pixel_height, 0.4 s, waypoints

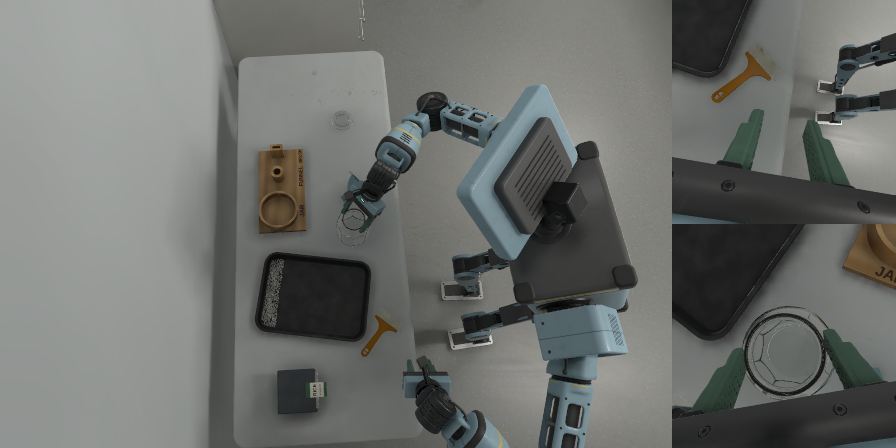R 42 1440 548, -37 87 -33, -65 1 76, 75. L 208 1357 102, -2 83 55, 100 2 0, 40. Base. Camera 1562, -1 94 35, 100 1 0

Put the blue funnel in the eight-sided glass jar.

R353218123500500500525 L418364205
